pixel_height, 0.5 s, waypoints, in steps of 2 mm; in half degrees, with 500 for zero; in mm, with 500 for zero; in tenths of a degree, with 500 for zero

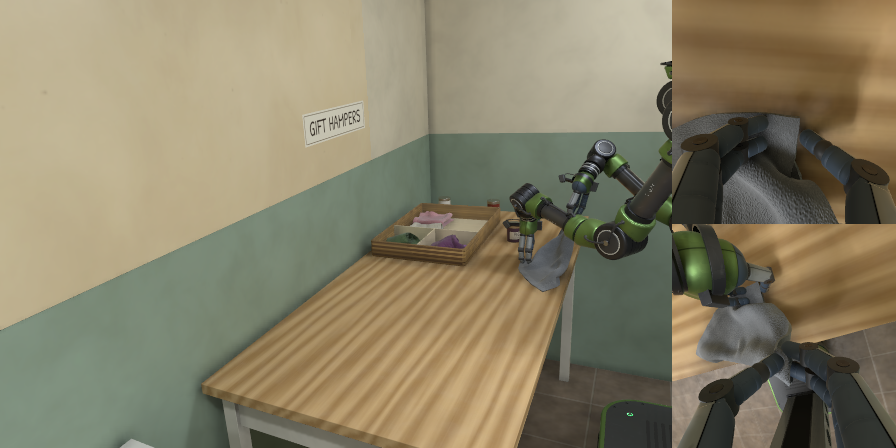R 746 567 1720, -31 95 -4, 66 25 71, 0, tips 0 -8 144, 12 6 147, -12 9 146. L 604 702 1721, -3 100 -4, 52 5 85, 31, tips 0 24 145, 12 -24 147, -12 -24 147. Base. Camera 1500, -2 29 96, 100 8 0

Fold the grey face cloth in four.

R570216466t500515493i500486493m500489495 L526258398495500503484t500491500i500509500m500509500 B500500500
